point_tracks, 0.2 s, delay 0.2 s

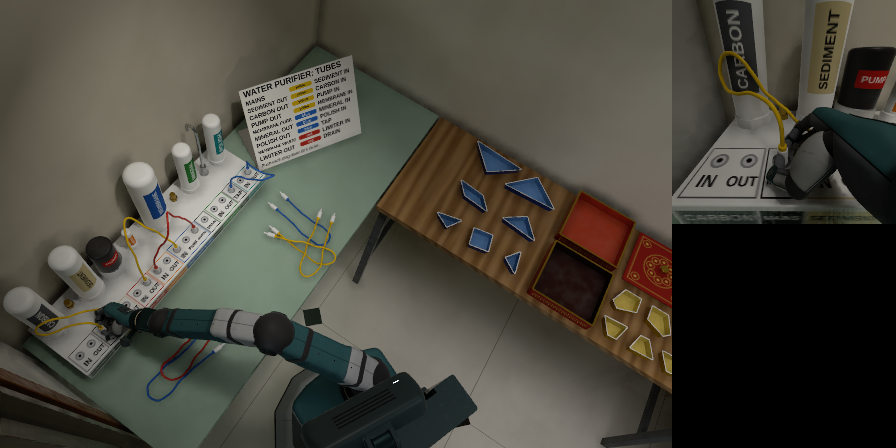R -673 303 1482, -66 61 44, -59 -78 19, 1, tips 21 33 107, 19 57 110, 6 41 67. Base. Camera 1580, 11 -45 -89
0: (120.7, 306.2, 1.429)
1: (102.4, 331.7, 1.480)
2: (98.7, 325.8, 1.484)
3: (0.021, 0.033, 0.107)
4: (0.019, 0.057, 0.110)
5: (0.006, 0.041, 0.067)
base: (0.000, 0.000, 0.000)

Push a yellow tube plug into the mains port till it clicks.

0: (121.3, 309.5, 1.439)
1: (103.3, 335.2, 1.489)
2: (99.8, 329.5, 1.493)
3: (0.020, 0.052, 0.096)
4: (0.022, 0.037, 0.096)
5: (0.007, 0.042, 0.064)
